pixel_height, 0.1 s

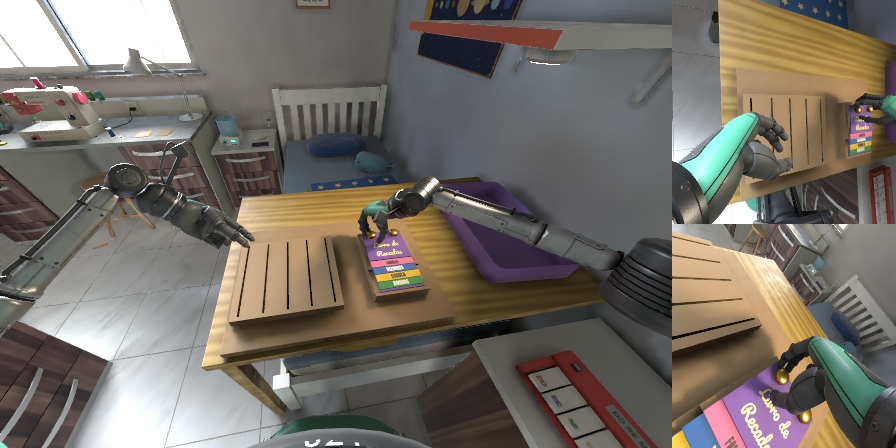R 107 471 456, 1 100 -1, -61 2 79, 35, tips 15 22 125, 24 72 125, 6 72 125, -10 40 65, -21 39 58. L -206 369 342, 82 45 -35, 11 -73 -67, 21, tips 11 -37 124, 21 -80 125, 4 -67 125, -10 -40 66, -22 -39 59. Base. Head -2 41. Camera 557, 0 69 73, 100 0 0

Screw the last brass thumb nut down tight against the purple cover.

R372233086500459502499t500500500i500500500m500500500r500500500l500500501 L243238188t500500500i499500500r500500500l500500501 B500500500
